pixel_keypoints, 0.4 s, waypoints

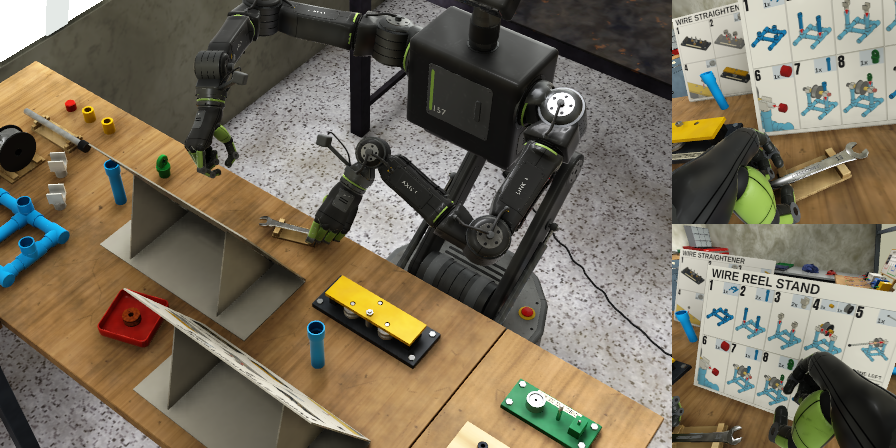R -234 -108 1954, 41 82 39, -63 57 -53, 8, tips 18 31 107, 18 63 108, 7 44 74, -10 40 66, -22 39 59. L -50 20 2001, -41 54 73, 33 -66 68, 13, tips 17 -28 107, 17 -67 108, 7 -43 74, -10 -40 66, -21 -39 59. Base. Camera 1497, -2 -68 -73

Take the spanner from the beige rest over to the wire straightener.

R362348500392418499385426501t499501499i501499500m500500500l500499499 L499469503478511502474523504t500500500i500500500m500500500r500500500l500500500 B500500500
